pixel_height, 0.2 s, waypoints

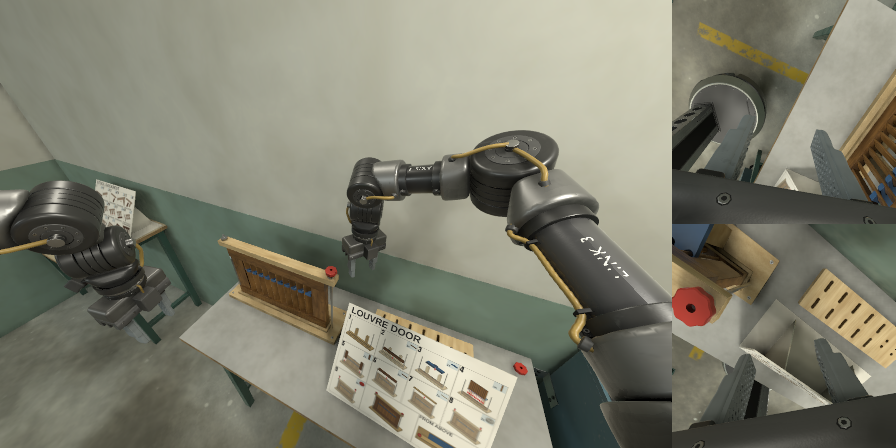R 76 474 466, 1 100 2, 91 -2 41, 56. L -392 454 281, 0 100 0, 23 0 97, 54. Base. Camera 837, 0 56 83, 100 0 0

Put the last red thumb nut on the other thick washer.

R384277337500518500500 L155322383500500500500 B500500500
